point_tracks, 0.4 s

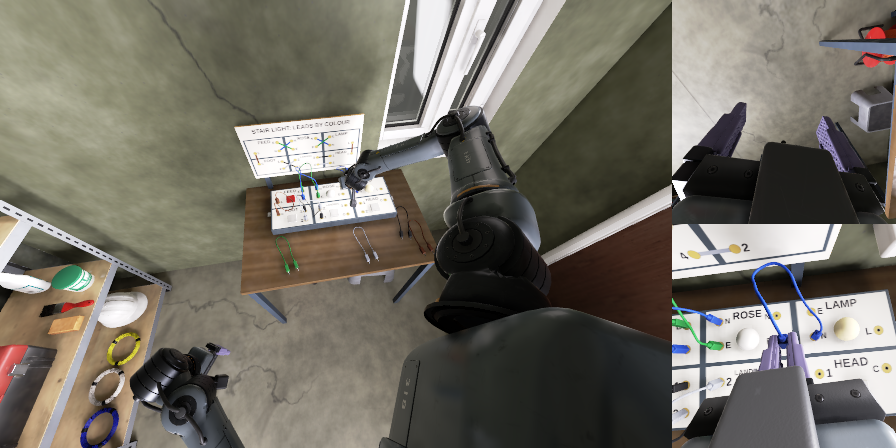R 52 -178 995, -11 -9 99, 97 -21 8, 12. L -332 396 600, 0 54 84, 36 -78 51, 94. Base. Head -69 57. Camera 1669, 0 -54 -84
0: (351.5, 180.2, 0.876)
1: (343.2, 183.5, 0.993)
2: (350.1, 182.1, 0.996)
10: (185.9, 371.8, 0.499)
11: (224.0, 348.3, 0.629)
12: (196.6, 396.0, 0.571)
base: (0.000, 0.000, 0.000)
head: (-1.200, 0.998)

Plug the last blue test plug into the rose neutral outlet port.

0: (345.4, 180.3, 0.934)
1: (339.0, 179.3, 1.048)
2: (343.2, 178.7, 1.050)
head: (-1.199, 0.999)
